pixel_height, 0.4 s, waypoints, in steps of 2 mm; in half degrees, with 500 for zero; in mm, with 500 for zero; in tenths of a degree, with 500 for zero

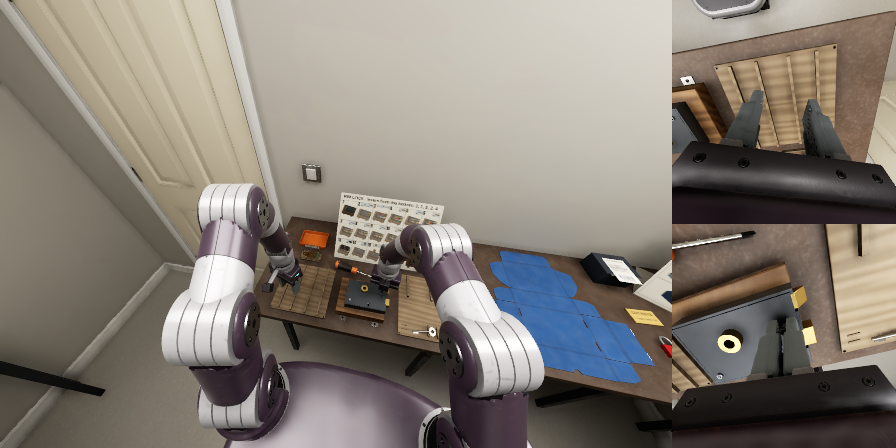R 171 762 415, 1 100 0, 95 0 -32, 8. L -159 700 400, 0 100 0, -85 1 53, 46. Base. Camera 1746, 0 70 71, 100 0 0

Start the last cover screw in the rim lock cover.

R381290490500500500492 L289285523 B500500500
